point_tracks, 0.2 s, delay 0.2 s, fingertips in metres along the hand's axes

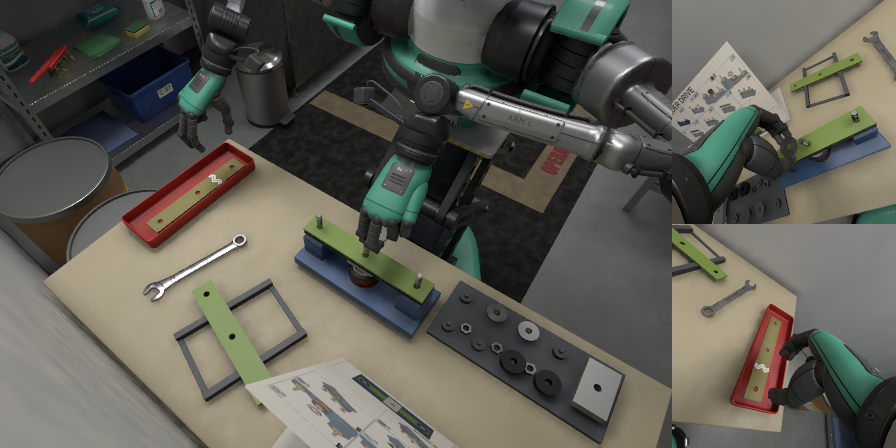R -255 -181 878, 4 60 80, -75 54 -37, 54, tips 14 12 125, 23 81 125, 7 82 125, -10 40 66, -22 39 59. L 70 13 663, 4 59 80, 55 -68 48, 24, tips 15 -26 124, 24 -67 125, 6 -64 125, -10 -43 56, -22 -42 51. Base. Camera 1542, -3 -60 -80
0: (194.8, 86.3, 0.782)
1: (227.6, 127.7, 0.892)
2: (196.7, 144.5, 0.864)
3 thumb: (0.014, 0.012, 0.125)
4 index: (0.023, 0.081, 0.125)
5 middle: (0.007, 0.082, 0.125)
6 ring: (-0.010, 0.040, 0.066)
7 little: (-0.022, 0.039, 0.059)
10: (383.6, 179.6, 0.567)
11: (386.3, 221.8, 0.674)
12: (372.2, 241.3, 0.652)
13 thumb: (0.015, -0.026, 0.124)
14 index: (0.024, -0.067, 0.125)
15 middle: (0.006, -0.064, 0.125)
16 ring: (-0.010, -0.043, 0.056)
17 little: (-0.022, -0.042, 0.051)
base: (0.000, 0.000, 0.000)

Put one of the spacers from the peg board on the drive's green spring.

0: (194.8, 86.4, 0.783)
1: (227.7, 127.7, 0.892)
2: (196.8, 144.6, 0.865)
3 thumb: (0.015, 0.012, 0.125)
7 little: (-0.021, 0.039, 0.059)
10: (325.0, 161.3, 0.595)
11: (334.3, 207.6, 0.698)
12: (323.4, 219.1, 0.685)
13 thumb: (0.017, -0.042, 0.120)
14 index: (0.023, -0.057, 0.123)
15 middle: (0.006, -0.059, 0.123)
17 little: (-0.021, -0.041, 0.051)
